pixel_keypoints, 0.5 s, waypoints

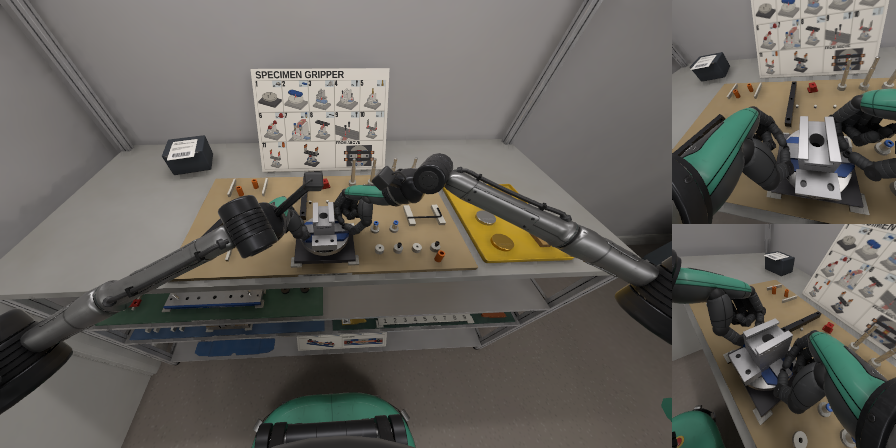R 16 9 509, -37 80 48, -59 -60 54, 0, tips 18 36 106, 19 57 106, 7 43 73, -10 40 65, -21 39 58. L -73 10 506, 40 43 81, 48 66 -58, 0, tips 17 -34 107, 19 -54 108, 6 -43 74, -10 -41 66, -21 -39 59. Base. Head -3 40. Camera 456, 1 -67 -74

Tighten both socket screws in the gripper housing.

R534445471507510500506501505t500507497i501495498m500500498r500500498l500500499 L434454538468511500468501504t501492497i501505496m500500497r500500497l500500498 B500500500
